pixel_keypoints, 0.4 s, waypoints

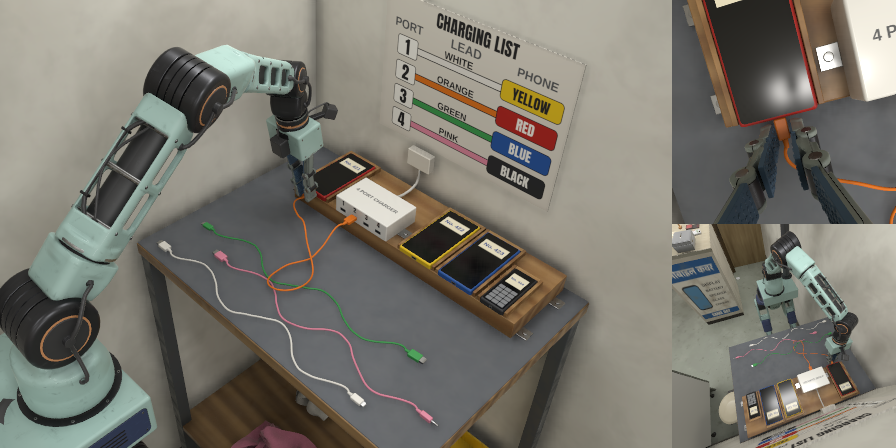R -64 -73 1522, 10 67 73, 71 47 -53, 15. Base. Camera 1843, 2 -76 -65

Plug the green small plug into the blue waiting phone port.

R460379498461437500476451496 B500500500
